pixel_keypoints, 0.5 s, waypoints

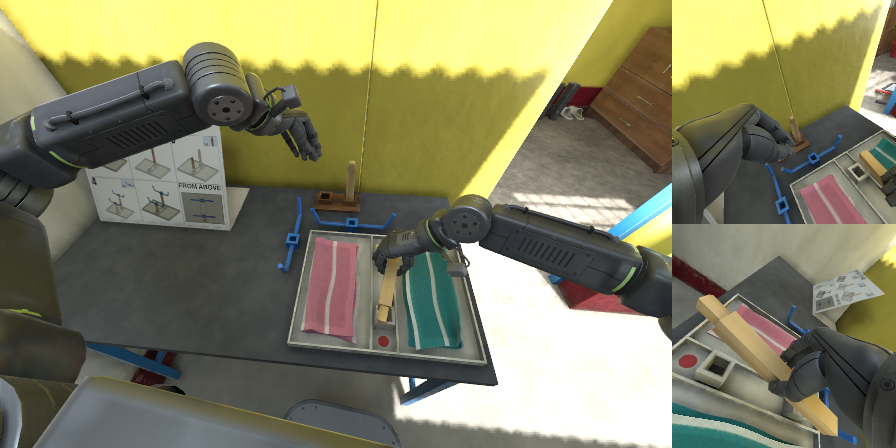R 119 102 556, -3 69 72, -97 -19 15, 19, tips 13 22 104, 17 54 105, 3 54 105, -10 53 102, -24 51 92. L -41 -132 479, 42 63 65, -17 76 -63, 0, tips 13 -37 105, 18 -45 106, 4 -42 105, -11 -42 102, -23 -44 92. Base. Camera 609, 0 -64 -77

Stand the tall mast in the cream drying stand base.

R583467560560543484550533491t500518495i500489497m500495498r500497500l500500500 L441303500476400500478390500t501496498i500503499m500502499r500500500l500500500 B500500500
